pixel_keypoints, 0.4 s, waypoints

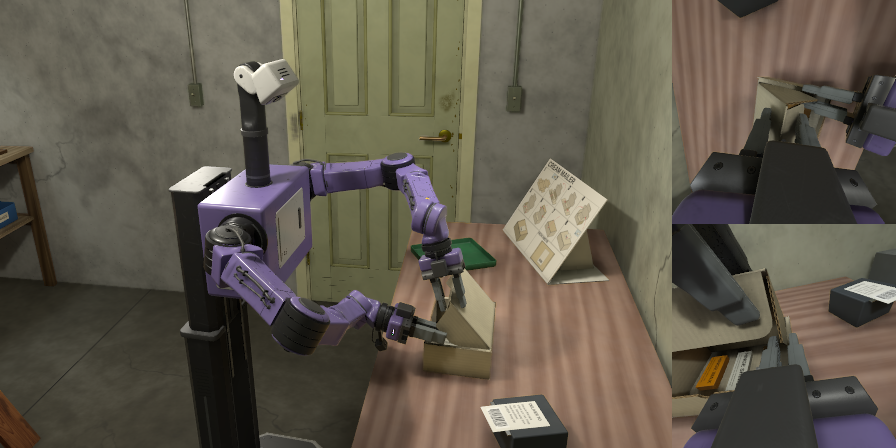R 247 259 1497, 95 26 -16, -25 37 -90, 15. L 273 185 1495, 28 95 12, -91 22 36, 37. Base. Camera 1736, -3 -93 -38

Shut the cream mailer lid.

R539630483586658492584672487 L603546501605621500626615502 B500500500
